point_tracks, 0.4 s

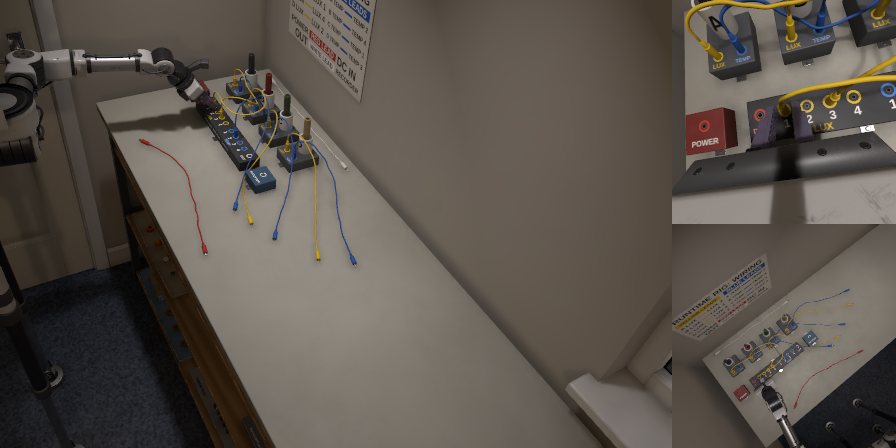R -399 -389 1994, 47 37 80, 51 64 -58, 22. Base. Camera 2047, 10 -72 -69
0: (185.3, 80.7, 1.898)
1: (207.7, 97.9, 2.007)
2: (212.7, 104.7, 1.982)
base: (0.000, 0.000, 0.000)

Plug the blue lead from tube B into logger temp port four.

0: (174.8, 72.5, 1.860)
1: (197.8, 90.9, 1.968)
2: (202.8, 97.7, 1.944)
